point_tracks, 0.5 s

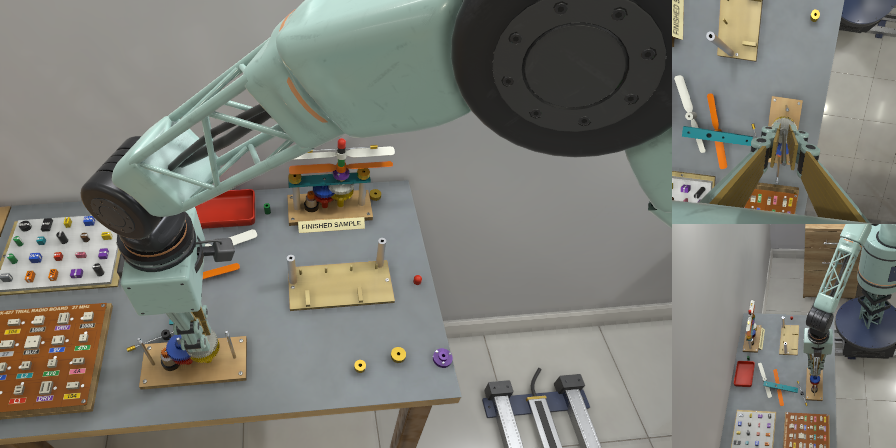R -219 174 857, 0 63 78, 9 77 -63, 16. Base. Camera 879, 1 -63 -78
0: (179.8, 292.7, 0.764)
1: (197.4, 323.1, 0.868)
2: (195.9, 343.4, 0.846)
base: (0.000, 0.000, 0.000)

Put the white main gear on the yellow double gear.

0: (179.8, 293.0, 0.764)
1: (197.7, 320.1, 0.872)
2: (195.6, 347.1, 0.843)
